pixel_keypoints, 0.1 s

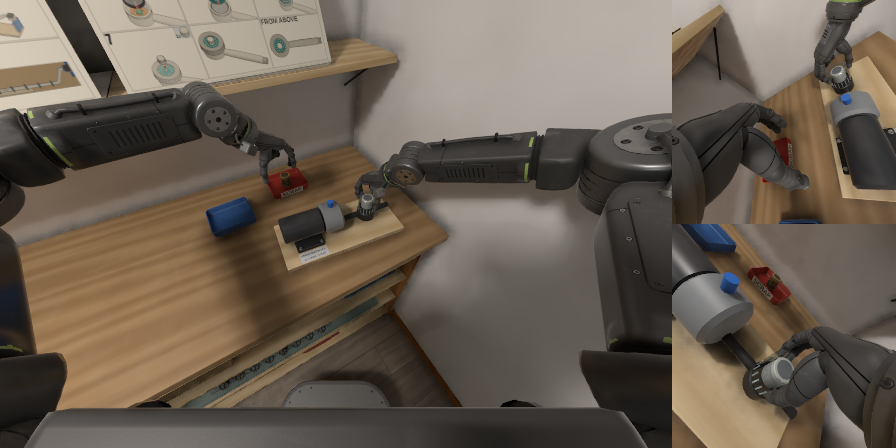R 91 -70 650, 0 63 77, -59 -63 51, 47, tips 9 9 104, 21 69 105, 6 70 106, -8 36 47, -18 35 43. L -141 -131 554, 0 63 77, -64 59 -49, 70, tips 13 2 105, 20 -81 105, 6 -80 105, -8 -34 56, -17 -33 50. Base. Head 0 50. Camera 545, 0 -64 -77

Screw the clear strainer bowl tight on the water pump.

R535410496539474493522451500t500499500i500502500m501502500r500500500l500500500 L431349500429432503455408497t500500500i500501500m500500500r500500499l500500500 B500500500
